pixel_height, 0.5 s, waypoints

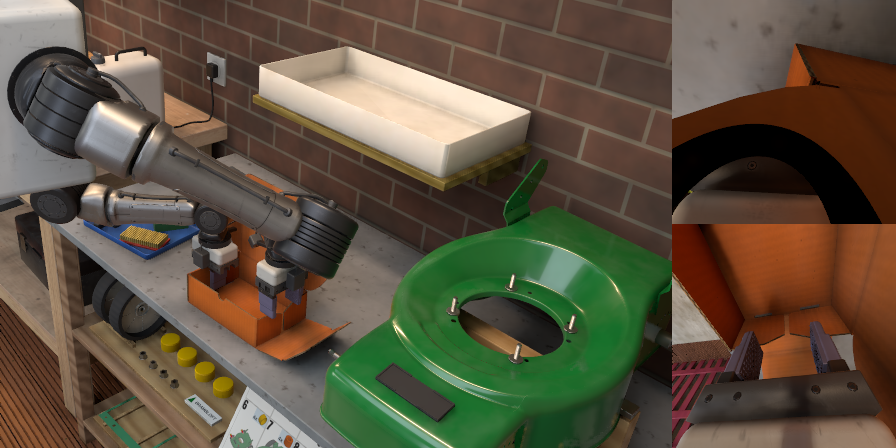R -43 880 1216, 0 100 0, 67 0 74, 60. L -195 935 1357, 0 100 0, 75 0 -67, 9. Base. Camera 960, 4 49 87, 100 -8 0

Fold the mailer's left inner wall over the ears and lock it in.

R279304073500500501501 L214287007500500500499 B500500500
